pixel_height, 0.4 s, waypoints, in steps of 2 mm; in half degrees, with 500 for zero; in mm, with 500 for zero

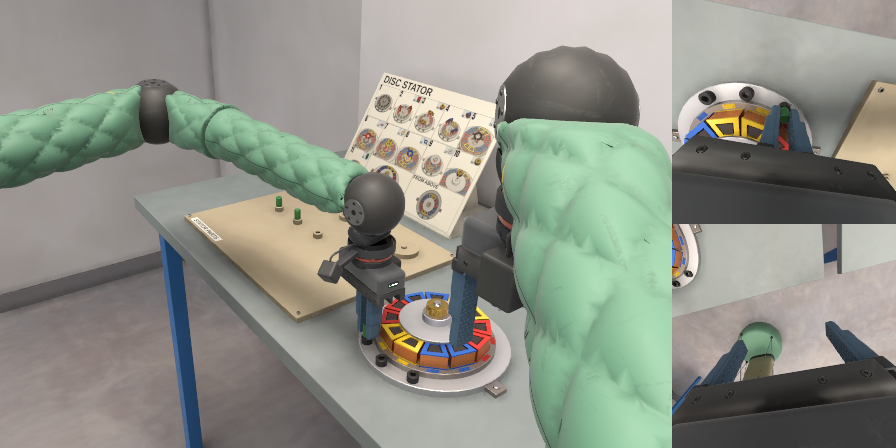R 150 313 381, 0 100 0, 57 0 -82, 110. L 58 546 759, 0 100 0, -52 0 86, 13. Camera 1437, 1 44 90, 100 -2 0

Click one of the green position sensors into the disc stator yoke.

R516368562 L367332440500500500487
